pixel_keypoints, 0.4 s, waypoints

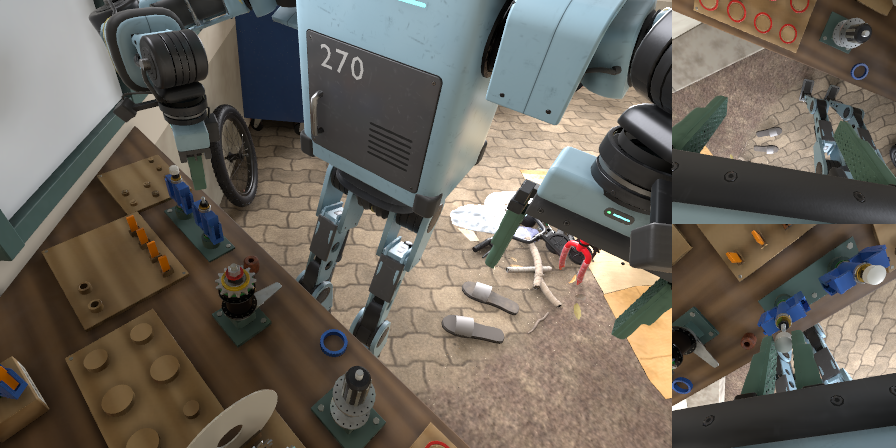R -244 -81 685, -9 72 69, -40 -66 64, 17. L 209 59 366, -8 72 69, -78 -48 40, 110. Base. Camera 1427, 8 -72 -69

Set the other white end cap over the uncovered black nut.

R351337501364435509363425493 L796443500 B500500500
